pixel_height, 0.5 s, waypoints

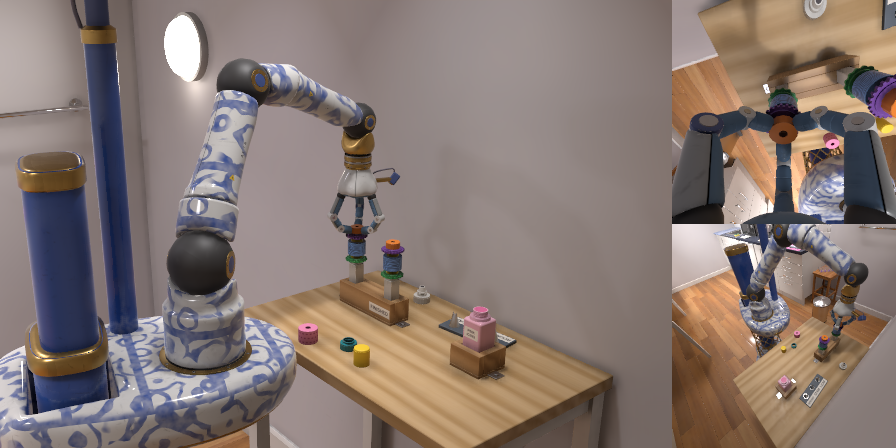R 49 558 1652, 0 100 0, -13 0 -99, 24, tips 0 -21 132, 18 9 132, -17 10 132. Base. Camera 725, 0 31 95, 100 0 0

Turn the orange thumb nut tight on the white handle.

R356231167500572500485t500506497i490496494m509493494
